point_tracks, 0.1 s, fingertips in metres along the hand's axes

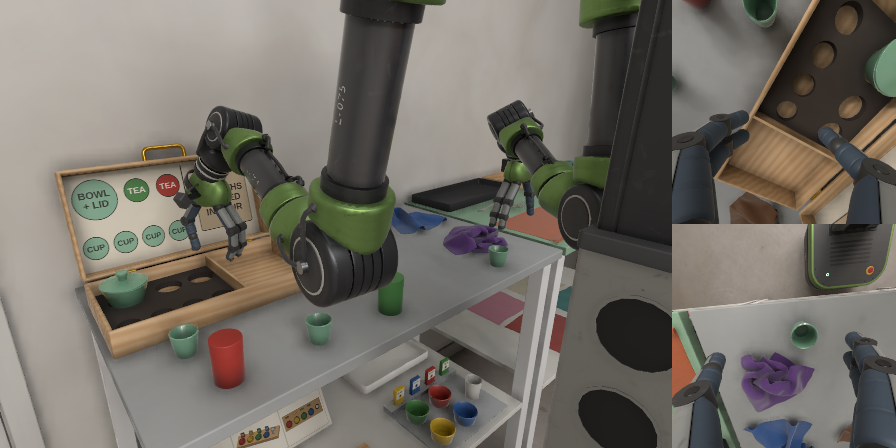R 431 -20 1023, 1 95 32, -79 21 -58, 126, tips 0 -75 146, 12 74 147, -12 74 147. L -236 45 823, 1 94 33, -90 -13 41, 76, tips 0 47 145, 12 -46 146, -12 -46 147. Base. Camera 1290, -1 -95 -32
0: (520.1, 165.3, 0.984)
1: (529.4, 209.0, 1.065)
2: (496.6, 220.9, 0.980)
3 thumb: (0.000, -0.075, 0.146)
4 index: (0.012, 0.074, 0.147)
5 middle: (-0.012, 0.074, 0.147)
10: (206.8, 185.8, 0.784)
11: (194.5, 242.3, 0.843)
12: (233.3, 250.0, 0.804)
13 thumb: (0.000, 0.047, 0.145)
14 index: (0.012, -0.046, 0.146)
15 middle: (-0.012, -0.046, 0.147)
base: (0.000, 0.000, 0.000)

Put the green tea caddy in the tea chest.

0: (520.1, 165.4, 0.984)
1: (529.4, 209.0, 1.065)
2: (496.6, 220.9, 0.980)
10: (237.8, 187.6, 0.783)
11: (225.2, 243.4, 0.845)
12: (262.9, 252.4, 0.799)
